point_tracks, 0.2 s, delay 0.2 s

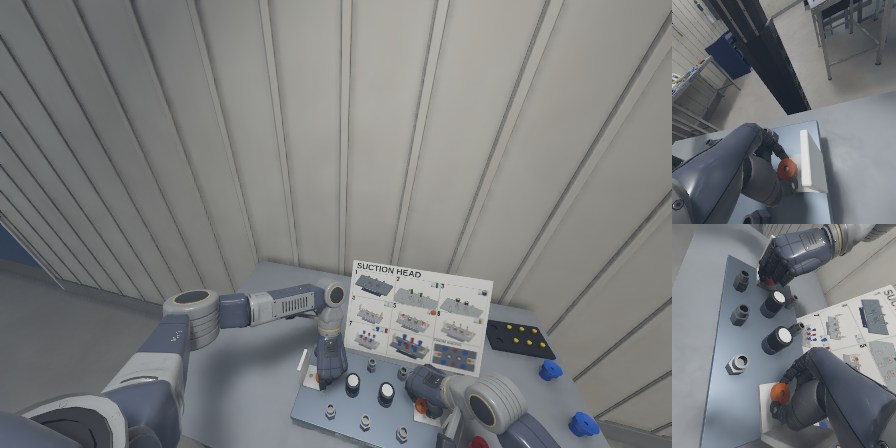R 210 445 551, 13 86 50, -64 -31 70, 13, tips 15 26 124, 15 65 125, 7 44 63, -10 41 57, -22 41 52. L -40 411 604, -14 82 56, -18 -58 80, 13, tips 16 -27 124, 16 -66 125, 7 -45 63, -10 -42 57, -22 -41 52. Base. Camera 767, 0 -84 -54
0: (423.3, 379.1, 0.491)
1: (426.6, 409.9, 0.540)
2: (414.2, 398.0, 0.563)
3: (0.015, 0.026, 0.124)
4: (0.015, 0.065, 0.125)
5: (0.007, 0.044, 0.063)
6: (-0.010, 0.041, 0.057)
7: (-0.022, 0.041, 0.052)
10: (325.5, 353.5, 0.537)
11: (319.5, 368.5, 0.618)
12: (321.0, 382.4, 0.591)
13: (0.016, -0.027, 0.124)
14: (0.016, -0.066, 0.125)
15: (0.007, -0.045, 0.063)
16: (-0.010, -0.042, 0.057)
17: (-0.022, -0.041, 0.052)
base: (0.000, 0.000, 0.000)

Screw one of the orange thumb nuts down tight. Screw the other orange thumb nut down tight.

0: (423.4, 379.7, 0.490)
1: (422.6, 409.1, 0.542)
2: (418.9, 399.5, 0.559)
3: (0.017, 0.043, 0.120)
4: (0.017, 0.049, 0.120)
5: (0.007, 0.045, 0.063)
6: (-0.010, 0.042, 0.057)
7: (-0.022, 0.042, 0.051)
10: (326.0, 354.0, 0.536)
11: (322.1, 372.0, 0.611)
12: (318.7, 379.4, 0.596)
13: (0.016, -0.042, 0.120)
14: (0.018, -0.050, 0.120)
16: (-0.010, -0.043, 0.056)
17: (-0.022, -0.042, 0.051)
